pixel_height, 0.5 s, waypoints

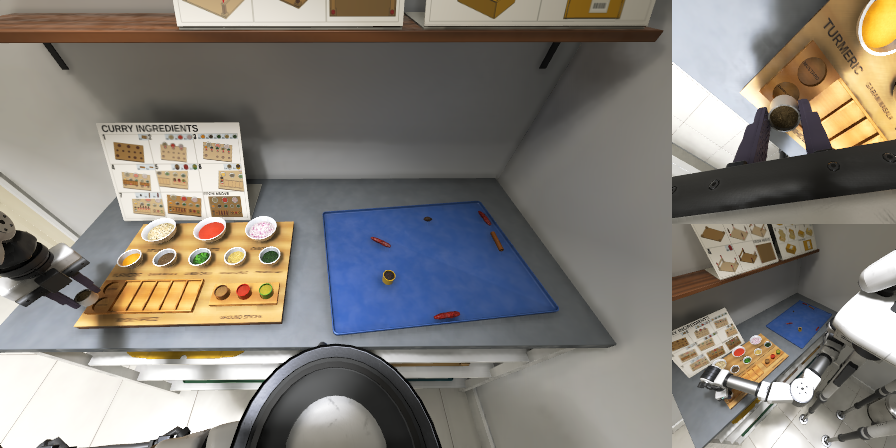R -568 510 244, 0 100 -1, 48 1 88, 31. Base. Head 0 48. Camera 592, 0 74 67, 100 0 0

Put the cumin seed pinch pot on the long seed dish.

R092298057500500500495 B500500500 E499500
